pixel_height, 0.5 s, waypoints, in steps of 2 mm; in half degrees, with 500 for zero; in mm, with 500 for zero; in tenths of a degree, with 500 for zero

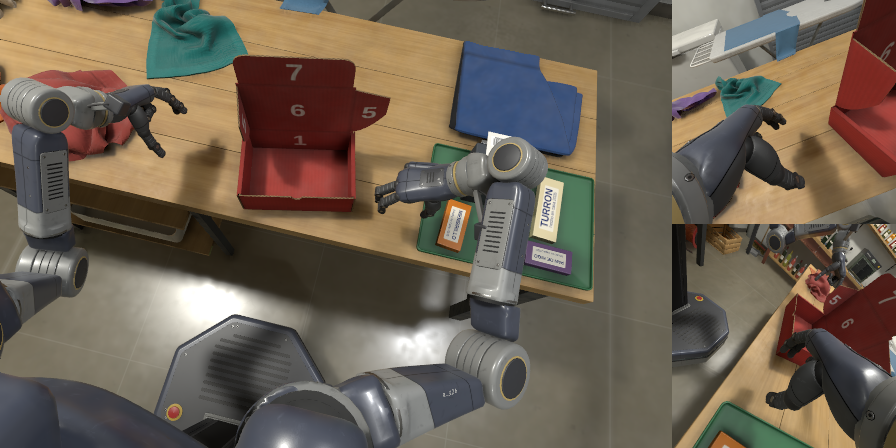R 166 719 279, -6 100 -1, -98 -6 17, 68, tips 15 5 124, 24 88 125, 6 88 125, -10 41 65, -22 40 58. L -298 705 435, 35 93 -12, -21 -4 -98, 88, tips 15 5 124, 24 -98 126, 6 -98 125, -10 -41 66, -22 -39 60. Base. Camera 1610, 4 95 32, 100 -5 0

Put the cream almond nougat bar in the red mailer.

R497262451498551494501t500500500i500500500m500500500r500499501l501500501 L168129452500500500499t500500500i500500500m500500500r500500500l500500500 B500500500
